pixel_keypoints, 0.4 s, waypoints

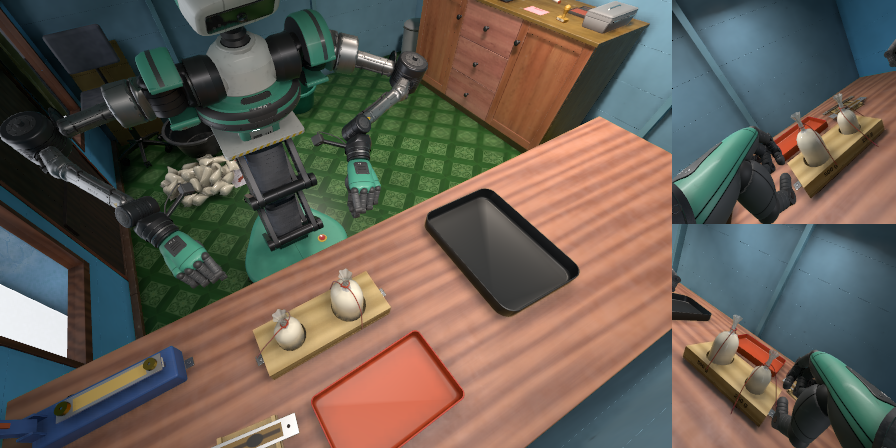R -254 116 685, 48 65 59, 59 25 -76, 4, tips 18 33 106, 18 61 108, 6 44 74, -10 40 66, -21 39 60. L 44 -22 773, -6 89 45, -19 -45 87, 4, tips 17 -33 107, 18 -61 108, 6 -43 74, -10 -40 66, -22 -39 60. Base. Camera 796, -5 -60 -80

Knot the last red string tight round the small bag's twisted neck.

done
